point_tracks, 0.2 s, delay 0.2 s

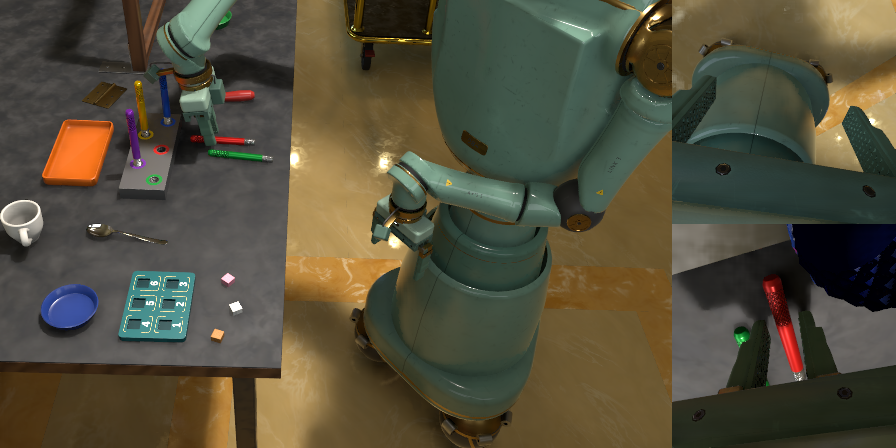R -243 -176 1390, 10 69 71, 2 -72 70, 26. L 121 62 1415, -7 70 72, -65 -58 50, 110. Camera 1712, 7 -69 -72
0: (195.1, 81.0, 1.304)
1: (208.4, 140.1, 1.374)
2: (211.7, 125.2, 1.406)
10: (404.7, 211.4, 1.329)
11: (374.1, 235.0, 1.447)
12: (419.6, 274.2, 1.383)

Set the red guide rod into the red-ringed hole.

0: (195.7, 84.2, 1.310)
1: (208.8, 142.9, 1.379)
2: (212.1, 128.0, 1.411)
10: (404.9, 211.3, 1.329)
11: (374.2, 235.0, 1.447)
12: (419.7, 274.1, 1.383)
